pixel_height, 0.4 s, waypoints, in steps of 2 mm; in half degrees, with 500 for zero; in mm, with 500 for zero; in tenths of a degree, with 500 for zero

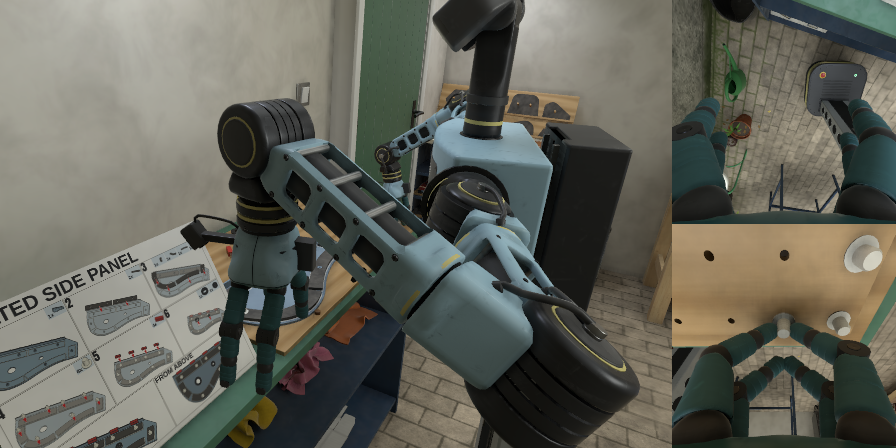R 229 575 1427, 23 97 -12, 47 0 88, 8, tips 19 -12 130, 19 12 130, -19 6 130, -19 -6 130. L -59 320 439, 0 100 0, 22 0 98, 112, tips 19 66 131, 19 -66 131, -19 -66 131, -19 66 131. Base. Camera 1444, 2 38 92, 100 -5 0

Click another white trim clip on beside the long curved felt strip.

R388212451500490501492t500511496i500483492m500482490r500518490 L268336562500500500500 B500500500
